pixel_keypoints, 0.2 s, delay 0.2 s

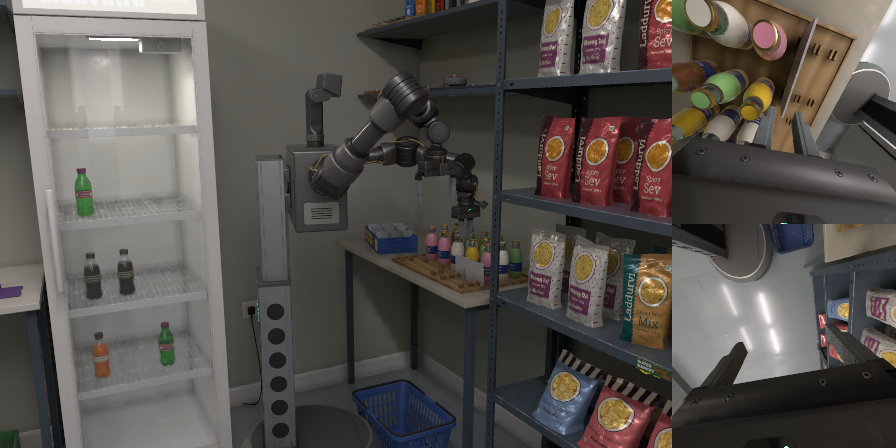R 317 -82 1892, 2 98 20, 91 -10 41, 110. L 514 46 2365, 3 98 18, -89 11 -45, 24. Base. Camera 1499, -2 -98 -20

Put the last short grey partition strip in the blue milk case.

R599404500 L632488485627534486636532485 B500500500
